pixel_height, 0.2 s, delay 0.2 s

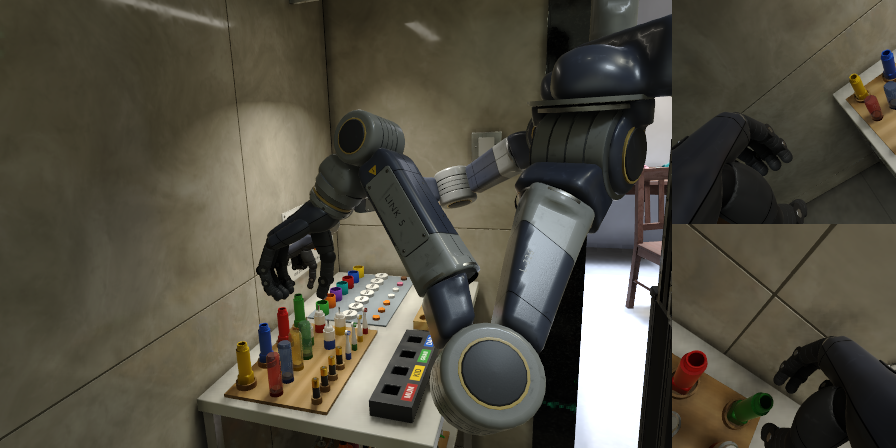R -116 412 1140, 1 100 0, -93 1 36, 39, tips 15 20 124, 24 74 125, 6 74 125, -10 40 66, -21 39 60. L -61 242 648, 0 100 0, 93 0 -36, 39, tips 15 -20 124, 21 -74 125, 4 -74 125, -12 -75 122, -27 -76 109. Base. Camera 545, -1 23 97, 100 6 0

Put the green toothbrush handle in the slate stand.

R296286126500500501501t500500500i500500500m500500500r500500500l500500500 L303287303500500500501t500500500i500500500m500500500r500500500l500500500 B500500500
